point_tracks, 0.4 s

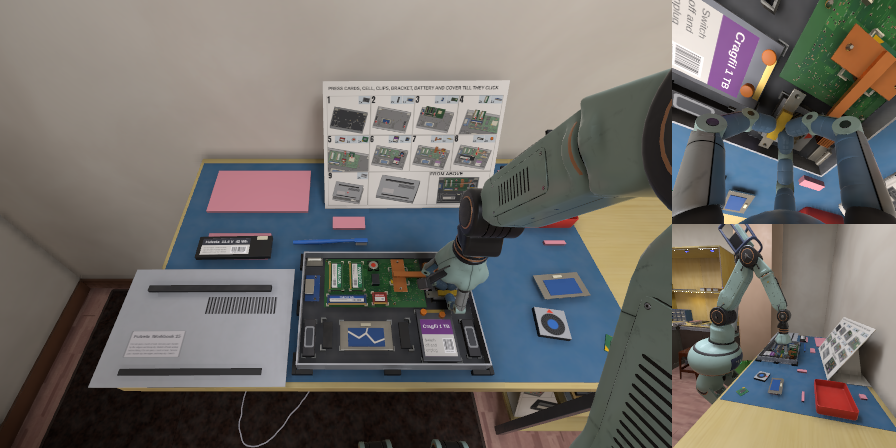R 230 138 681, 1 61 79, 1 -79 61, 9, tips 0 -18 132, 8 6 132, -6 6 133. Base. Head 0 52. Camera 648, 0 -62 -79
0: (463.3, 259.3, 0.587)
1: (447.3, 296.3, 0.673)
2: (444.5, 283.6, 0.690)
3: (0.000, -0.018, 0.132)
4: (0.008, 0.006, 0.132)
5: (-0.006, 0.006, 0.133)
base: (0.000, 0.000, 0.000)
head: (-0.001, 0.908)

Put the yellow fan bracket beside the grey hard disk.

0: (463.6, 258.8, 0.585)
1: (447.1, 294.0, 0.673)
2: (445.1, 285.2, 0.686)
3: (0.000, -0.009, 0.128)
4: (-0.002, -0.002, 0.125)
5: (0.004, -0.002, 0.124)
